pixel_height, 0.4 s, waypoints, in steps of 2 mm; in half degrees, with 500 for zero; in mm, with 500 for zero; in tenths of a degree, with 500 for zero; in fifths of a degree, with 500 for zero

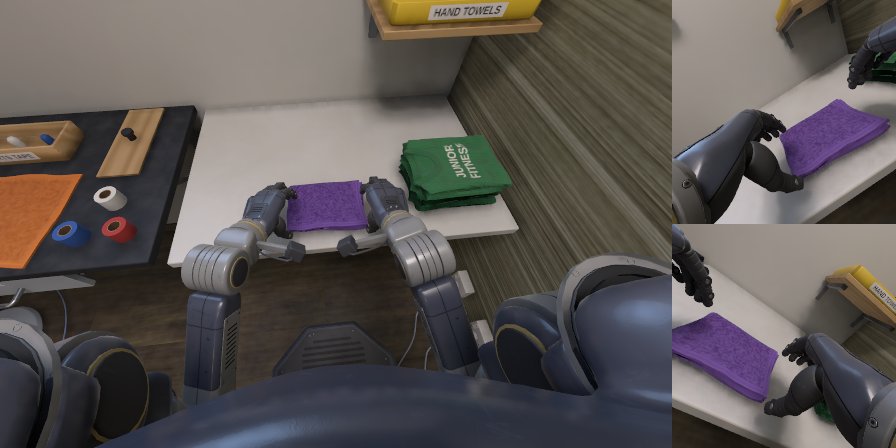R 74 470 308, -11 92 37, -10 -38 92, 77, tips 15 1 125, 21 94 126, 4 92 125, -13 93 122, -28 94 107. L -106 471 294, 21 91 36, -3 38 -93, 76, tips 15 -2 125, 21 -93 126, 4 -93 126, -13 -93 122, -28 -94 108. Base. Head -6 60. Camera 1354, 0 87 50, 100 0 0

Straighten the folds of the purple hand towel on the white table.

R365213440502497501519t500486498i500512498m500514500r500514499l500510495 L290218441502501498520t500514498i500487499m500486499r500485499l500490495 B500500500
